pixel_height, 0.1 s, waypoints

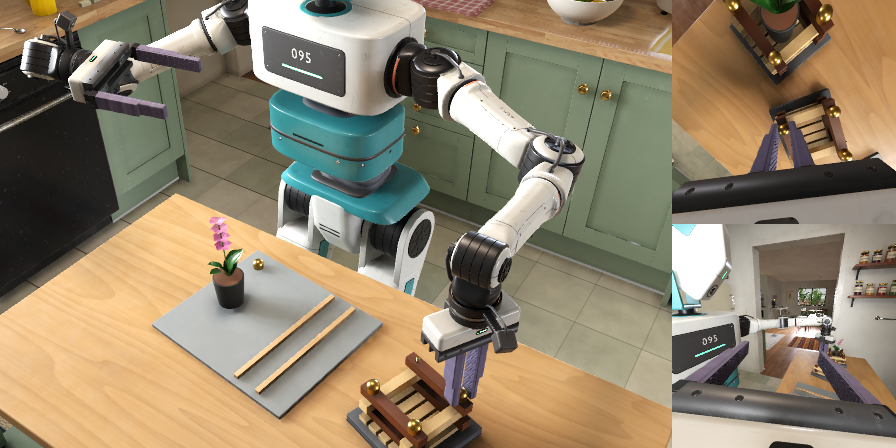R -274 570 1111, 96 7 -27, -28 13 -95, 128. L 178 858 695, 0 100 0, -90 0 -43, 20. Base. Camera 952, 0 61 79, 100 1 0

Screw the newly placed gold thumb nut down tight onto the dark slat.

R176086383 L460391095500586500481 B500500500
